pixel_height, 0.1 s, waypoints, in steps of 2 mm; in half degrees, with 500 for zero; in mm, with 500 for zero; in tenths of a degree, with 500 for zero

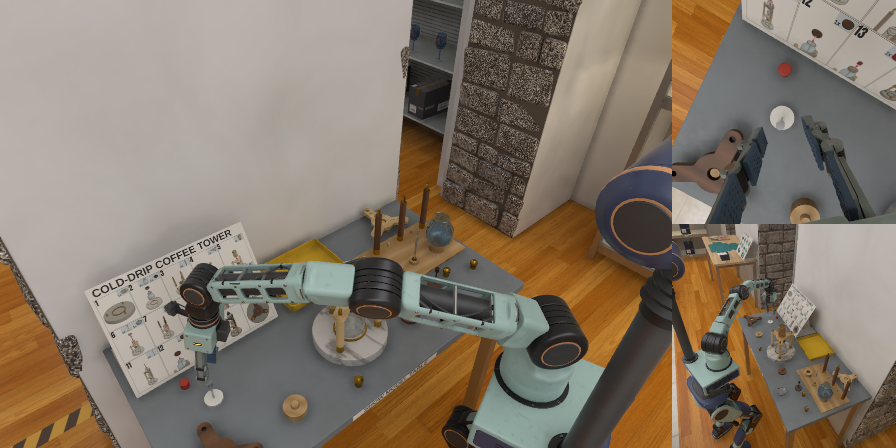R -307 961 675, -13 99 2, 11 0 99, 49. Base. Camera 1846, 0 62 78, 100 1 0

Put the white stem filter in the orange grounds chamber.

R207368440500500500500 B500500500
